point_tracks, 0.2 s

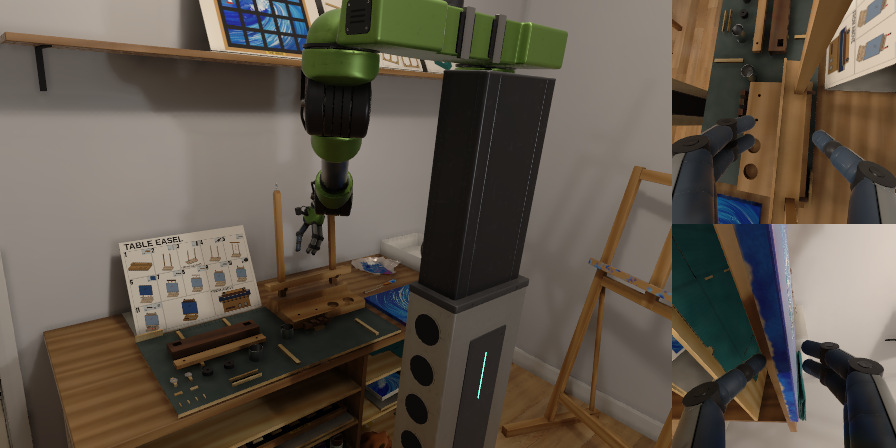R 411 333 1603, -30 -21 93, 4 -98 -21, 38, tips 0 -28 145, 12 27 146, -12 27 146. L -108 85 1570, -27 96 -13, -61 -6 79, 62, tips 0 40 146, 12 -39 147, -12 -39 147. Base. Camera 773, 6 -95 -29
0: (470.5, 331.8, 1.492)
1: (450.2, 324.8, 1.609)
2: (451.7, 309.4, 1.597)
3: (0.000, -0.028, 0.145)
4: (0.012, 0.027, 0.146)
5: (-0.012, 0.027, 0.146)
10: (313.3, 214.4, 1.586)
11: (297.5, 246.2, 1.603)
12: (310.7, 248.7, 1.538)
13: (0.000, 0.040, 0.146)
14: (0.012, -0.039, 0.147)
15: (-0.012, -0.039, 0.147)
base: (0.000, 0.000, 0.000)

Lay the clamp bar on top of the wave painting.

0: (467.9, 332.8, 1.504)
1: (448.0, 323.0, 1.621)
2: (450.1, 308.2, 1.605)
5: (-0.012, 0.028, 0.146)
10: (313.3, 214.4, 1.586)
11: (297.5, 246.2, 1.602)
12: (310.6, 248.7, 1.538)
14: (0.012, -0.040, 0.147)
